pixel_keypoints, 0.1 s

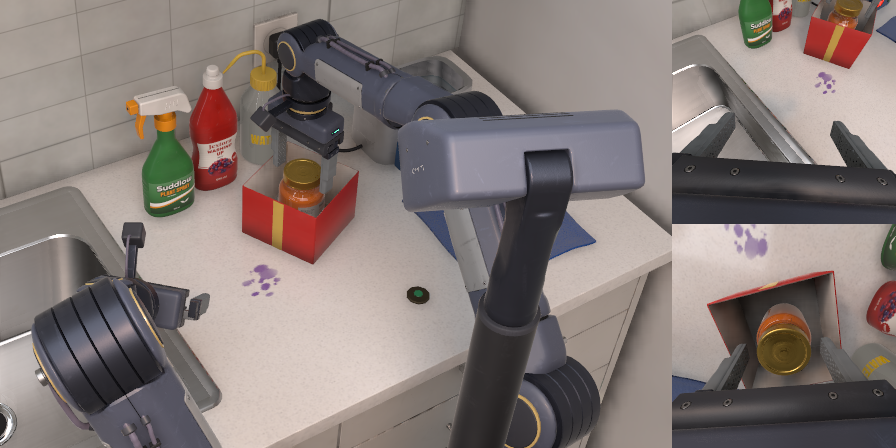R -51 -81 1704, -6 73 68, -78 -47 43, 82. L -234 92 1478, 10 -4 99, 98 17 -9, 110. Camera 1218, 6 -73 -68

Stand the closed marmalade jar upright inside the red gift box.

R469313494 L299617500
